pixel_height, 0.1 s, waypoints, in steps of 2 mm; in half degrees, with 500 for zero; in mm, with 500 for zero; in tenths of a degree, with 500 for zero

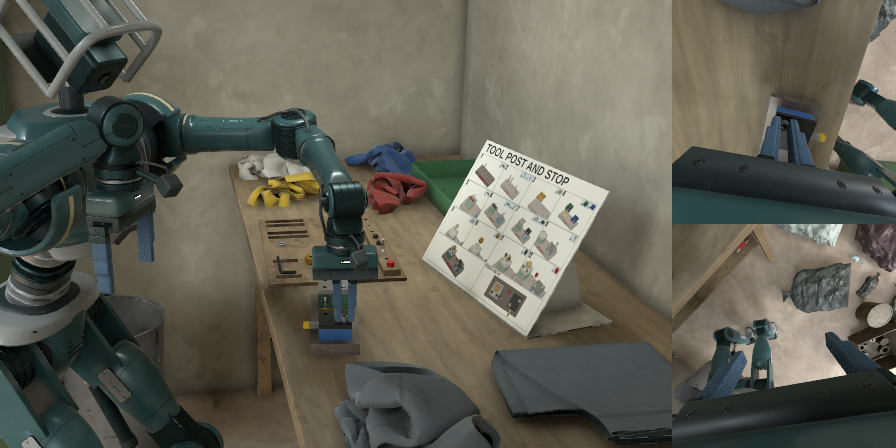R -290 460 1147, 0 100 0, -25 0 -97, 110. L 17 650 1411, 0 100 0, -100 0 -4, 11. Base. Camera 1519, 0 32 95, 100 0 0

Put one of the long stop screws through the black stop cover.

R126267529 L343313434500499500510 B500500500
